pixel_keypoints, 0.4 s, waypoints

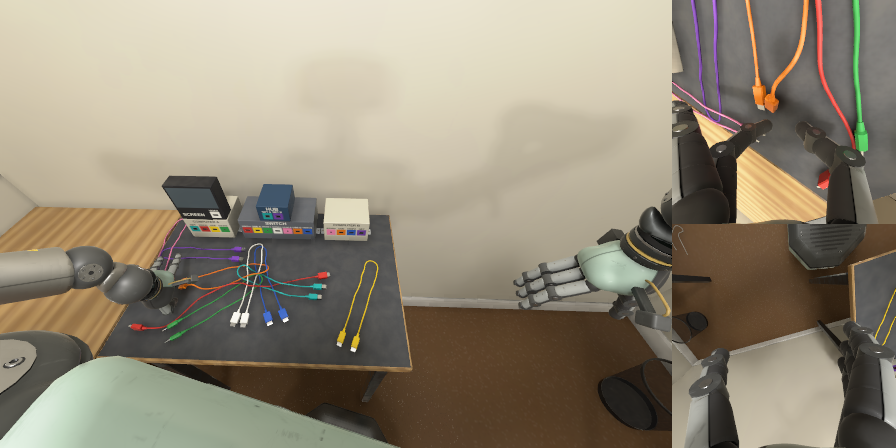R 414 137 447, 0 67 74, -97 -19 17, 126, tips 0 -75 145, 23 74 147, 0 74 147, -23 74 147. L -462 194 716, -22 32 92, 23 93 -27, 26, tips 0 23 145, 23 -101 131, 0 -21 147, -23 -100 132. Base. Camera 700, 0 -67 -75

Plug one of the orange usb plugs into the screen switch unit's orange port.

R789557501i500500500m500500500r500500500 L322563541335611488340585519t500501500i500498498m500500500r500498498 B500500500
